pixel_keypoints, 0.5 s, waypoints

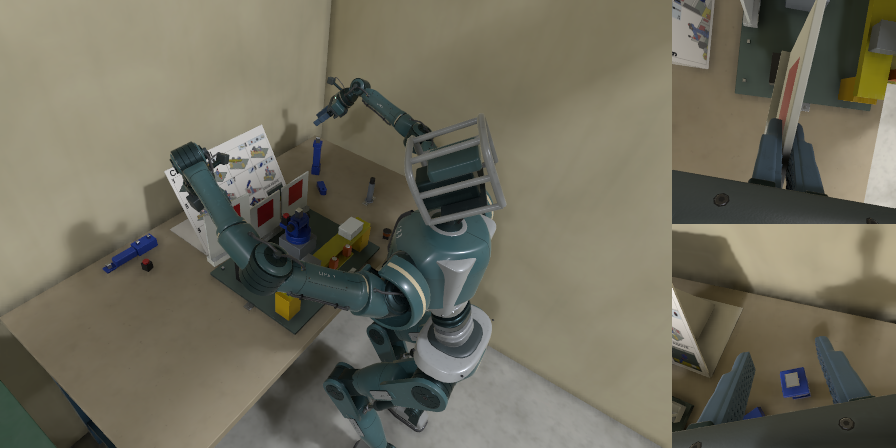R -68 -412 1651, -76 42 50, 13 -64 75, 55. L -296 -17 1077, 10 59 80, 75 48 -45, 6. Base. Camera 1029, 9 -75 -65

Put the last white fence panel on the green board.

R505316500 L370435602388480595382474593 B500500500
